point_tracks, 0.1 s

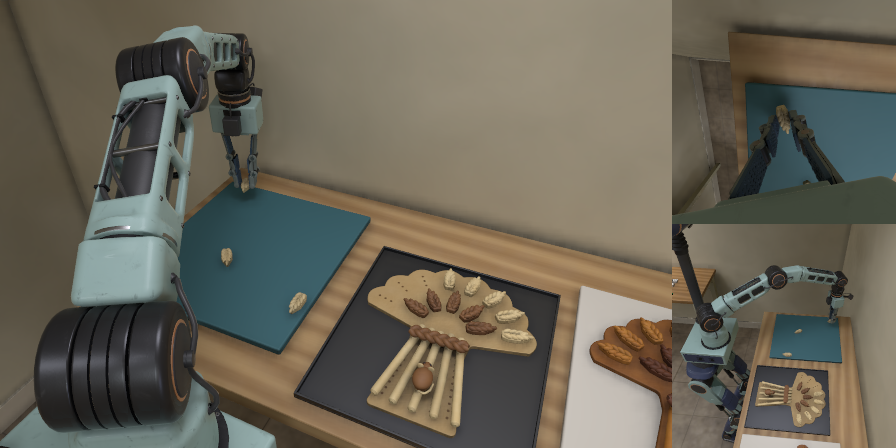R -202 -103 1139, 0 79 61, 100 6 -8, 21. Base. Camera 674, -1 -80 -60
0: (237.7, 127.5, 1.066)
1: (234.9, 176.0, 1.140)
2: (252.9, 177.0, 1.137)
base: (0.000, 0.000, 0.000)

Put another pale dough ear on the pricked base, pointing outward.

0: (246.9, 126.1, 1.045)
1: (244.0, 174.9, 1.122)
2: (261.4, 177.4, 1.114)
